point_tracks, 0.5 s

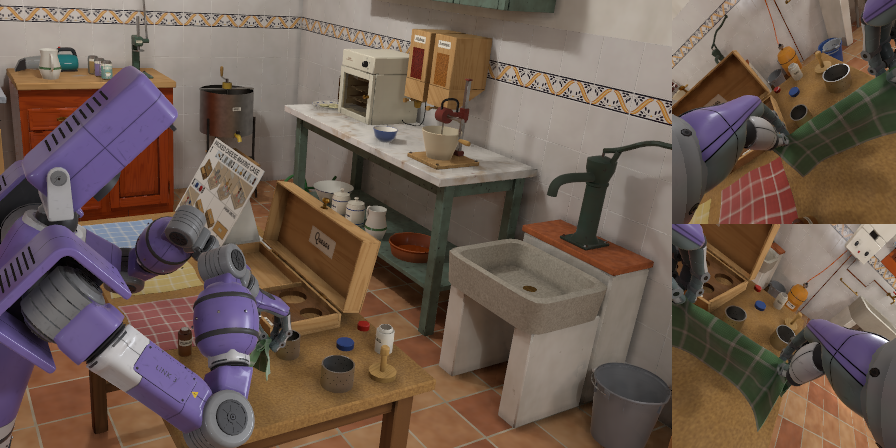R -144 241 1407, -8 93 35, 86 -11 49, 0, tips 18 49 120, 21 62 126, 4 57 124, -12 55 121. L -232 180 1550, -8 93 36, -87 11 -48, 0, tips 16 -57 121, 21 -70 125, 4 -66 125, -13 -63 122. Base. Camera 877, 8 -93 -35
0: (267.2, 288.1, 1.365)
1: (260.1, 341.8, 1.402)
2: (269.1, 339.9, 1.412)
3: (0.018, 0.049, 0.120)
4: (0.021, 0.062, 0.126)
5: (0.004, 0.057, 0.124)
6: (-0.012, 0.055, 0.121)
10: (233.3, 254.0, 1.507)
11: (227.8, 303.3, 1.545)
12: (236.2, 301.9, 1.555)
13: (0.016, -0.057, 0.121)
14: (0.021, -0.070, 0.125)
15: (0.004, -0.066, 0.125)
16: (-0.013, -0.063, 0.122)
base: (0.000, 0.000, 0.000)

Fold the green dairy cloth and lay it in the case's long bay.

0: (270.3, 275.9, 1.358)
1: (262.8, 330.1, 1.395)
2: (271.8, 328.3, 1.405)
3: (0.019, 0.068, 0.110)
4: (0.020, 0.042, 0.118)
5: (0.004, 0.051, 0.121)
6: (-0.012, 0.056, 0.122)
10: (235.5, 242.3, 1.501)
11: (229.9, 292.2, 1.538)
12: (238.3, 290.8, 1.548)
13: (0.019, -0.079, 0.108)
14: (0.020, -0.050, 0.119)
15: (0.004, -0.058, 0.122)
